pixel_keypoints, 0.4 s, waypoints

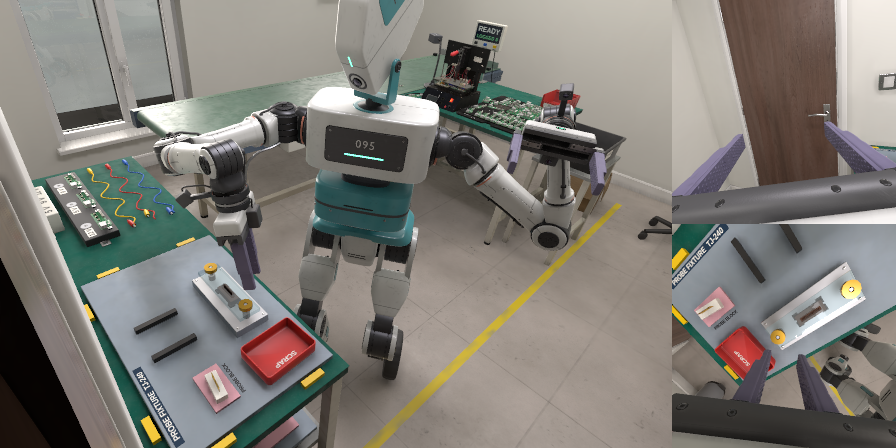R -176 108 838, 10 86 50, 2 -51 86, 42. L 381 -85 703, -41 56 -72, -91 -30 29, 128. Base. Camera 716, 7 -81 -58

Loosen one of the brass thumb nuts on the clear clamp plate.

R405525482400608497417579489 L717383500672410500761443500
